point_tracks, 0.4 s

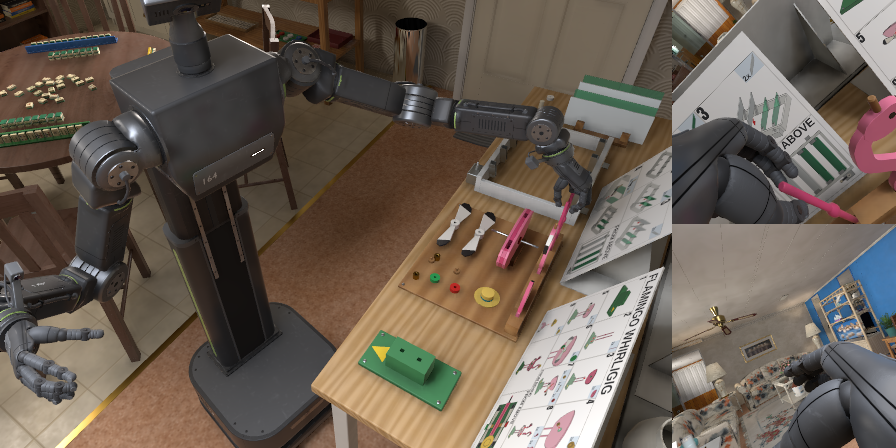R -349 181 689, 98 14 13, 7 40 -91, 81, tips 13 -10 103, 18 89 104, 3 90 105, -11 90 102, -24 88 86. L 533 -44 1154, 4 71 70, -83 -37 42, 18, tips 13 -24 105, 20 -55 105, 5 -55 105, -9 -33 55, -18 -33 50. Base. Camera 981, -4 -71 -70
0: (-11.0, 344.9, 0.673)
1: (95.8, 332.6, 0.735)
2: (66.7, 379.6, 0.643)
3: (0.013, -0.010, 0.103)
4: (0.018, 0.089, 0.104)
5: (0.003, 0.090, 0.105)
6: (-0.011, 0.090, 0.102)
7: (-0.024, 0.088, 0.086)
10: (581.2, 162.7, 1.070)
11: (557.0, 201.3, 1.162)
12: (574.0, 207.1, 1.146)
13: (0.013, -0.024, 0.105)
14: (0.020, -0.055, 0.105)
15: (0.005, -0.055, 0.105)
16: (-0.009, -0.033, 0.055)
17: (-0.018, -0.033, 0.050)
base: (0.000, 0.000, 0.000)

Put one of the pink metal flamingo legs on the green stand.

0: (-10.9, 344.8, 0.673)
1: (95.9, 332.6, 0.735)
2: (66.8, 379.4, 0.643)
10: (579.1, 168.1, 1.082)
11: (555.2, 205.8, 1.174)
12: (572.1, 211.7, 1.157)
14: (0.020, -0.055, 0.106)
17: (-0.018, -0.033, 0.051)
